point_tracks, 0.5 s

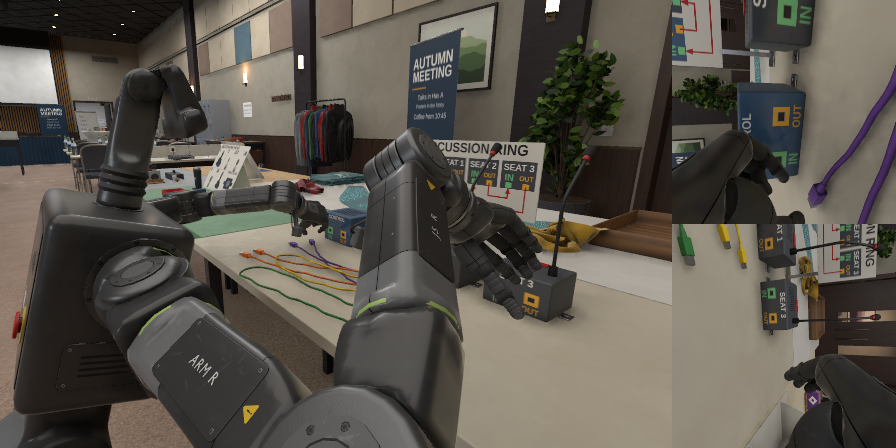R 228 84 486, 60 79 -10, 44 -22 87, 96, tips 15 -12 123, 21 106 124, 4 106 125, -13 107 122, -28 104 102. L -74 23 1225, -18 51 84, -95 14 -28, 19, tips 15 -23 124, 15 -71 126, 7 -43 74, -10 -40 66, -22 -39 60. Base. Camera 365, 0 -97 -24
0: (454.8, 214.5, 0.499)
1: (513.7, 308.0, 0.436)
2: (516.1, 273.7, 0.537)
3: (0.015, -0.012, 0.123)
4: (0.021, 0.106, 0.124)
5: (0.004, 0.106, 0.125)
6: (-0.013, 0.107, 0.122)
7: (-0.028, 0.104, 0.102)
10: (317.0, 209.9, 1.124)
11: (305.9, 231.0, 1.220)
12: (317.7, 229.3, 1.231)
13: (0.015, -0.023, 0.124)
14: (0.015, -0.071, 0.126)
15: (0.007, -0.043, 0.074)
16: (-0.010, -0.040, 0.066)
17: (-0.022, -0.039, 0.060)
base: (0.000, 0.000, 0.000)

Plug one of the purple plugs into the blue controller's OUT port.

0: (454.8, 214.4, 0.498)
1: (513.7, 307.9, 0.435)
2: (516.1, 273.7, 0.537)
10: (313.5, 218.1, 1.127)
11: (305.6, 238.2, 1.226)
12: (317.7, 236.7, 1.233)
13: (0.015, -0.023, 0.125)
15: (0.007, -0.043, 0.075)
16: (-0.010, -0.040, 0.065)
17: (-0.021, -0.039, 0.059)
